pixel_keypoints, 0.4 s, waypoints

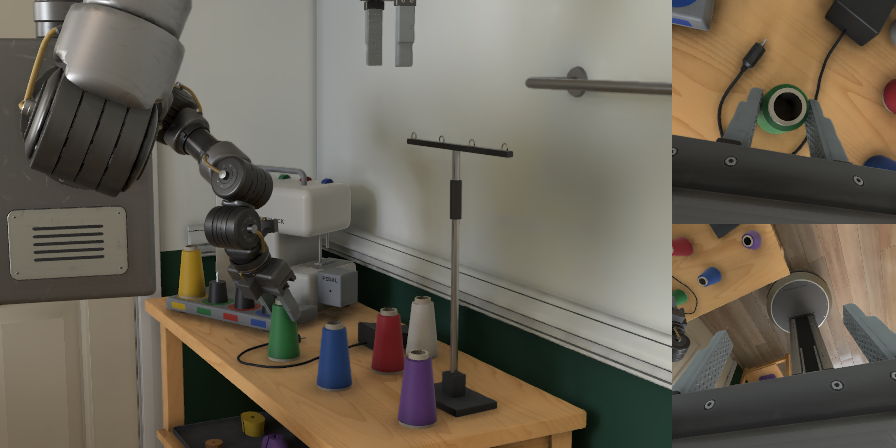R 68 -217 1293, 0 99 17, 27 16 -95, 110. L -95 156 1794, 37 72 58, 77 11 -63, 42. Base. Camera 544, 0 -99 -17

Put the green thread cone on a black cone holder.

R552123500 L412512511451586512427580510
